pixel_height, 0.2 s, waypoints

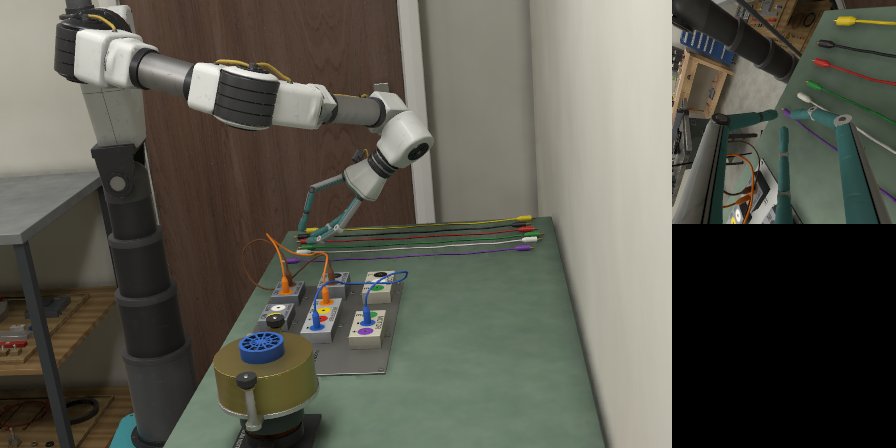R -120 601 1782, -75 65 16, 63 76 -14, 23, tips 0 -18 199, 15 9 199, -16 9 199. Base. Camera 664, -3 31 95, 99 11 0

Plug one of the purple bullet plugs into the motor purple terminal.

R310239047501503501499t500500500i500500500m500500500 B500500500
